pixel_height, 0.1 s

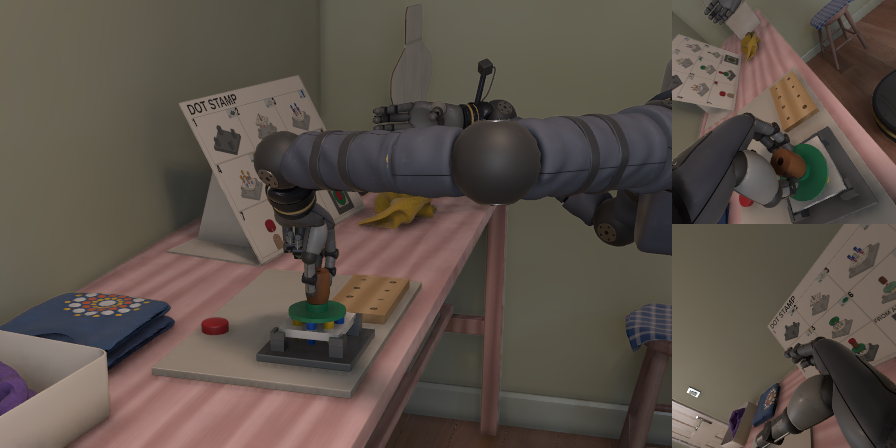R 130 302 1879, -53 -6 -85, -85 3 53, 96, tips 15 -12 123, 21 106 124, 4 106 125, -13 107 122, -28 104 102. L -29 451 1343, 0 100 0, -25 0 -97, 28, tips 13 -24 124, 25 -67 125, 5 -66 125, -10 -43 56, -22 -42 51. Base. Camera 562, 0 26 96, 100 0 0

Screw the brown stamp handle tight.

R405115260 L316281112500495500505t500502500i500496500m500497500r500500500l501500500 B500500500
